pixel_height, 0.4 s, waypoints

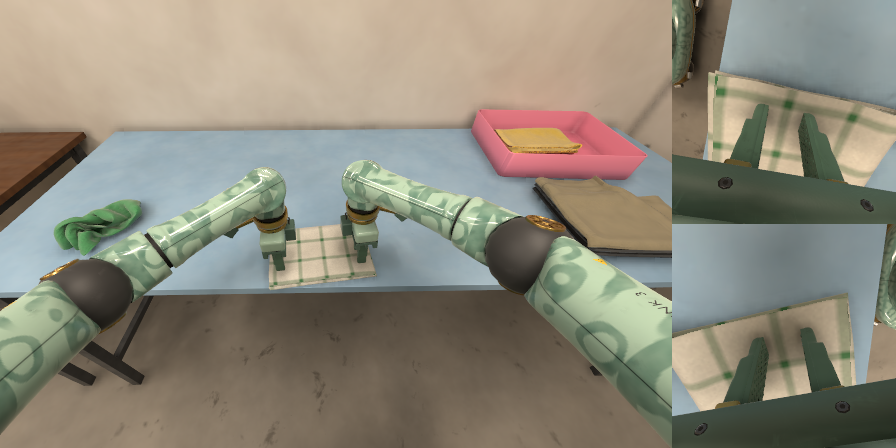R 58 525 430, 2 100 -1, 14 -1 -99, 32. L -132 526 408, 0 100 0, -13 0 99, 30. Base. Head 0 45. Camera 546, 0 71 71, 100 0 0

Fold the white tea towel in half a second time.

R359252017 L279259016500500500500 B500500500 E500498
